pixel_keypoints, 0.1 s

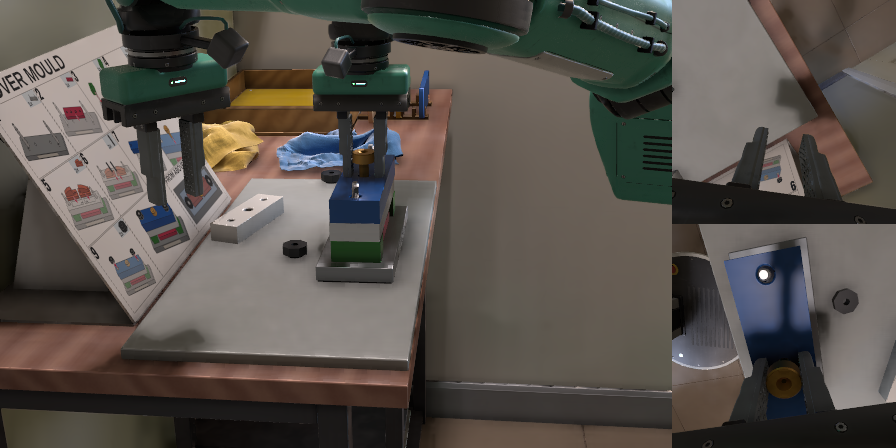R 34 -70 1148, 3 94 34, -99 -2 15, 27. L -156 -36 915, 3 94 35, -78 24 -58, 30. Base. Camera 1298, -3 -94 -34

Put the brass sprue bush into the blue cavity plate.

R523267501552414500502413502 L326261500315453500360436500 B500500500
